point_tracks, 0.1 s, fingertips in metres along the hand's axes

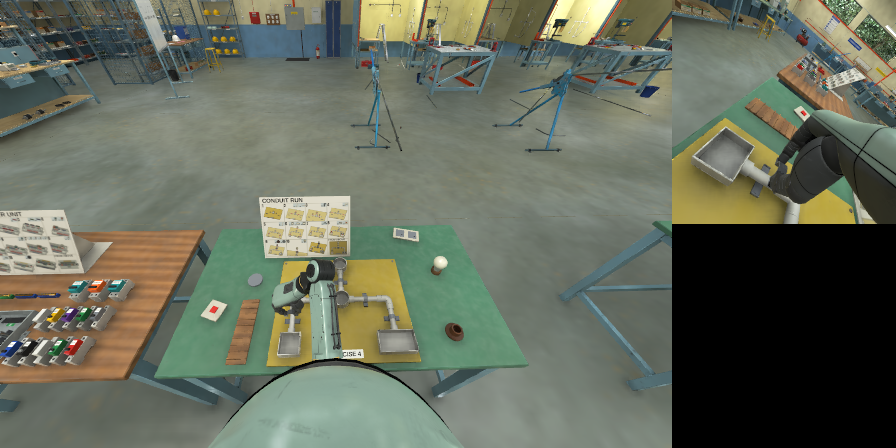R -169 320 817, 0 71 71, -100 1 -2, 10, tips 20 35 149, 21 74 151, 8 55 76, -14 52 68. Base. Head 0 45. Camera 891, 0 -71 -70
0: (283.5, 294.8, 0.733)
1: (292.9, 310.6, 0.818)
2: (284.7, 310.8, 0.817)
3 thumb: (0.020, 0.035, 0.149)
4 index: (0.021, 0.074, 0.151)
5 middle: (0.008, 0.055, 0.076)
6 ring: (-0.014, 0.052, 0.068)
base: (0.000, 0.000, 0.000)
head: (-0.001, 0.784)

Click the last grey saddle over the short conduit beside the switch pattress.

0: (283.7, 294.1, 0.736)
1: (291.7, 310.1, 0.820)
2: (286.2, 310.2, 0.820)
3 thumb: (0.021, 0.046, 0.146)
4 index: (0.023, 0.063, 0.147)
5 middle: (0.008, 0.054, 0.076)
6 ring: (-0.014, 0.051, 0.068)
base: (0.001, 0.000, 0.000)
